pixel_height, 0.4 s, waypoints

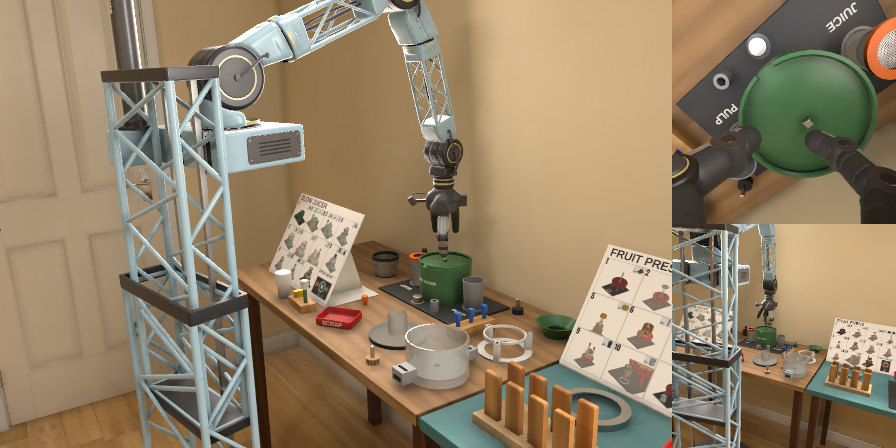R 292 532 1716, 1 100 3, 21 -3 98, 38, tips 0 -33 176, 30 125 157, 0 29 178, -30 124 157. Camera 707, -1 25 97, 100 5 0

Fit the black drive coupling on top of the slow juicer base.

R485256159499466500491t500505500i500500500m500493499r500500501
